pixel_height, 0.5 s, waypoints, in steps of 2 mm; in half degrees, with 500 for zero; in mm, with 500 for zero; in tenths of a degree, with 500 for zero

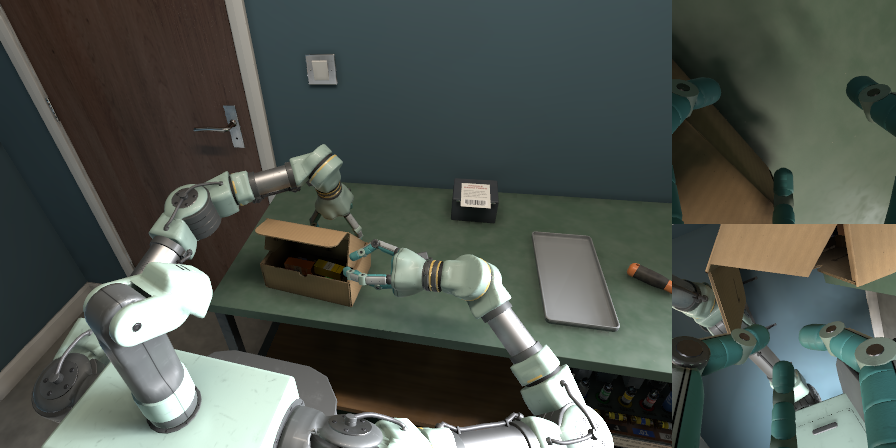R -14 608 641, -91 16 39, -20 64 -74, 26, tips 0 -21 146, 18 11 146, -18 10 147. L -41 674 876, 13 93 34, 33 -37 87, 100, tips 0 58 147, 49 -30 147, -50 -29 146. Base. Camera 1580, -5 61 79, 100 9 0

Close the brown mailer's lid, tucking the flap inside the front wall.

R350254502473535493501t500499500i500500500m500500500 L330222453500500500499t500500500i501501500m500500500 B500500500
